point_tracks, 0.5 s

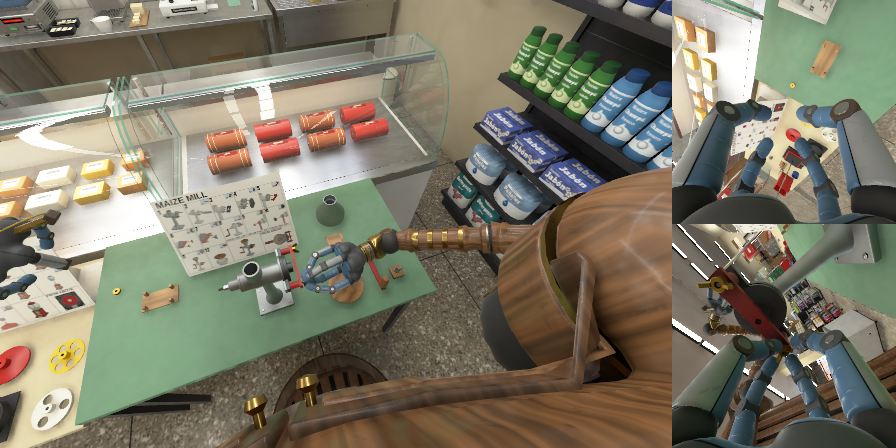R -79 163 748, -89 38 -26, 46 81 -37, 13, tips 0 -17 179, 27 -1 178, -1 16 178, -24 -1 179. L -666 82 568, -32 29 90, 94 22 26, 56, tips 0 38 179, 38 0 179, 0 -38 179, -38 0 179. Base. Camera 900, 0 -57 -82
0: (343.9, 261.5, 0.780)
1: (305.5, 273.8, 0.754)
2: (310.3, 283.9, 0.742)
3: (0.000, -0.017, 0.179)
4: (0.027, -0.001, 0.178)
5: (-0.001, 0.016, 0.178)
6: (-0.024, -0.001, 0.179)
10: (-14.1, 249.7, 0.460)
11: (56.1, 263.2, 0.578)
12: (13.4, 256.9, 0.558)
13: (0.000, 0.038, 0.179)
14: (0.038, 0.000, 0.179)
15: (0.000, -0.038, 0.179)
16: (-0.038, 0.000, 0.179)
base: (0.000, 0.000, 0.000)

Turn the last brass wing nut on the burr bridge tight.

0: (350.0, 261.2, 0.780)
1: (309.7, 267.9, 0.760)
2: (317.5, 286.5, 0.744)
3: (0.000, -0.029, 0.179)
4: (0.033, 0.000, 0.178)
5: (0.000, 0.029, 0.178)
6: (-0.032, 0.000, 0.179)
10: (-14.0, 249.6, 0.460)
11: (56.2, 263.1, 0.579)
12: (13.5, 256.9, 0.559)
base: (0.000, 0.000, 0.001)
